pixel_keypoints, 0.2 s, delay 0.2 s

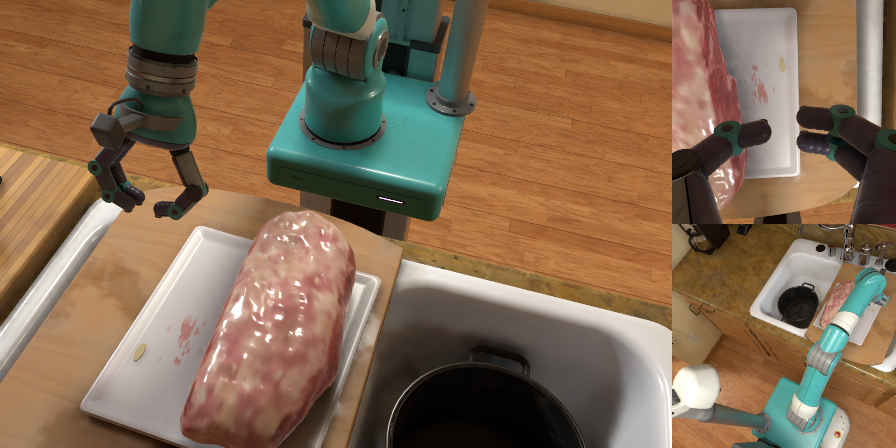R -181 -11 671, -21 88 42, -95 -29 14, 15, tips 0 -15 108, 10 14 109, -10 14 109. Camera 1609, 5 -68 -73

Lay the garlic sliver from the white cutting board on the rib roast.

R321410546327579551291561549t500500500i500500500m500500500
